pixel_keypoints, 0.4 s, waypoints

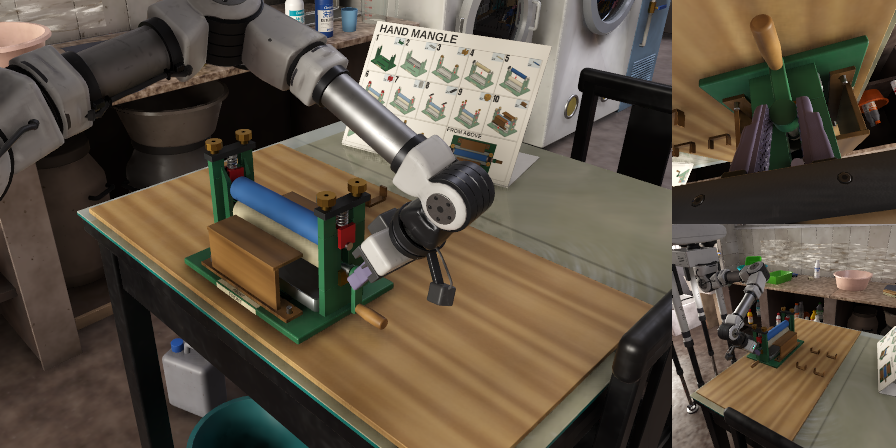R 41 72 910, -43 46 78, -74 32 -60, 23. Base. Camera 609, 0 -87 -49

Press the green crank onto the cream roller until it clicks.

R567513509529567500519575515 B500500500
